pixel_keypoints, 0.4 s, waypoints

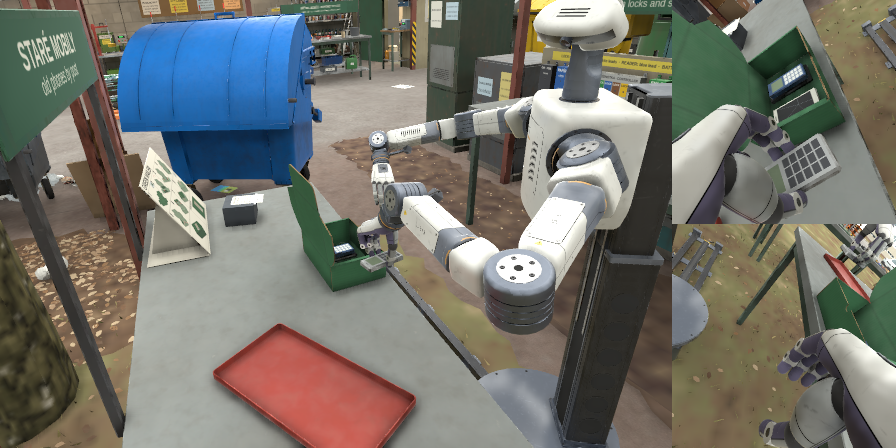R 185 -76 1576, 6 95 32, 2 32 -95, 52, tips 15 13 124, 21 80 125, 4 80 126, -13 80 121, -28 83 109. L 111 80 1083, 6 89 46, 52 37 -77, 38, tips 15 -18 124, 24 -71 125, 6 -71 125, -10 -42 56, -22 -41 51. Base. Camera 1499, -6 -89 -45

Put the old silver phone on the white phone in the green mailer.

R550417500549462503552472497t500500500i500500500m500500500r500500500l500499500 L510454623514518623508508612t504463488i498518495m499518493r500500501l500500500 B500500500
